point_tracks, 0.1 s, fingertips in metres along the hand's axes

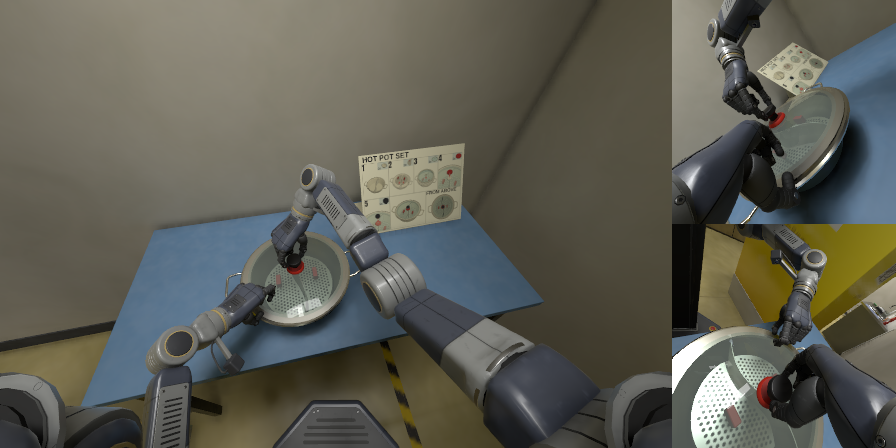R -119 99 666, -1 68 73, -73 49 -47, 21, tips 15 23 124, 15 73 125, 7 43 71, -10 40 63, -21 39 57. L -184 218 631, 19 40 90, -48 84 -27, 15, tips 18 -24 105, 18 -64 108, 6 -43 74, -10 -40 66, -22 -39 59. Base. Head 0 47. Camera 1490, 0 -68 -73
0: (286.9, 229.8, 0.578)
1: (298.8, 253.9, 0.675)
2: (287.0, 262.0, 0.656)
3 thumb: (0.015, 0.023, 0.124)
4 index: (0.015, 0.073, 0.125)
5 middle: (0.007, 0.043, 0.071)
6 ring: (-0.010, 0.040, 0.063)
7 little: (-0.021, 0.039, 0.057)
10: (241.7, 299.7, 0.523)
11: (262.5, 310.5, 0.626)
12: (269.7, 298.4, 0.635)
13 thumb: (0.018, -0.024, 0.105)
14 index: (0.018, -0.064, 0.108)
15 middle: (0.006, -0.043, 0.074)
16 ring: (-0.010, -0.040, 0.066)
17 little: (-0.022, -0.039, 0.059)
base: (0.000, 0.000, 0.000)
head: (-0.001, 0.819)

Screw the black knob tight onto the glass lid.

0: (286.9, 229.7, 0.579)
1: (296.8, 255.2, 0.673)
2: (289.2, 260.3, 0.660)
3 thumb: (0.016, 0.036, 0.122)
4 index: (0.016, 0.059, 0.122)
5 middle: (0.007, 0.043, 0.069)
6 ring: (-0.010, 0.040, 0.060)
7 little: (-0.020, 0.040, 0.055)
10: (241.8, 300.4, 0.525)
11: (262.1, 311.9, 0.628)
12: (270.2, 298.4, 0.638)
13 thumb: (0.018, -0.020, 0.106)
14 index: (0.017, -0.064, 0.108)
17 little: (-0.022, -0.040, 0.059)
